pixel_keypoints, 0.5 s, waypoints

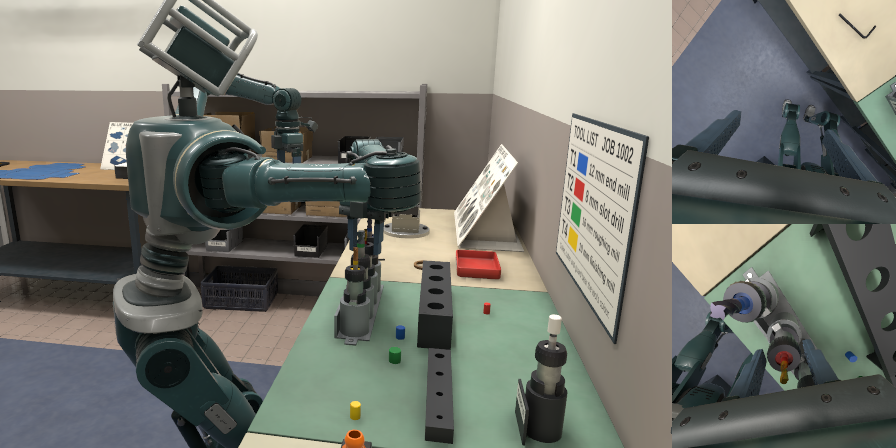R 65 51 1202, 0 96 27, 86 14 -49, 50. L -134 -140 1526, 0 96 27, 43 25 -87, 110. Base. Camera 512, 0 -96 -27

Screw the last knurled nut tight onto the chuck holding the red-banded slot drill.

R529455500515537471541528529 L451362500 B500500500
